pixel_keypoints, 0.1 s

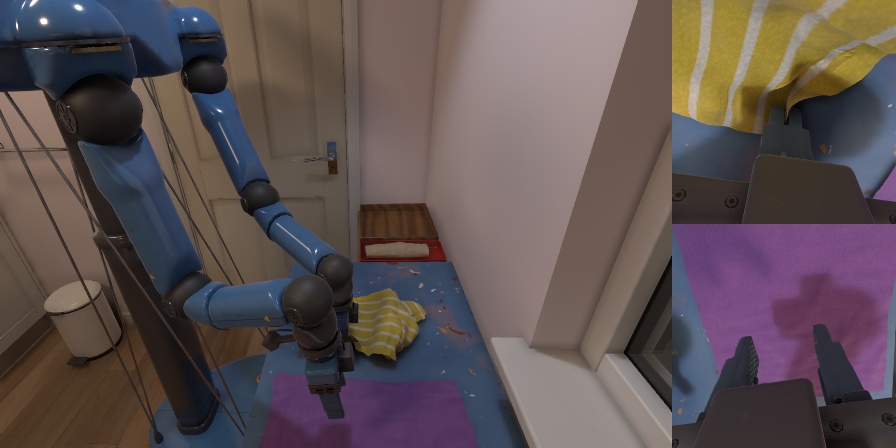R 0 304 623, 19 86 47, -5 49 -87, 50. L 12 284 870, 6 82 57, -10 57 -81, 2. Base. Camera 1504, -5 -87 -48

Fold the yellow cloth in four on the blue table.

R485684500 L501621503503673507504666500 B500500500
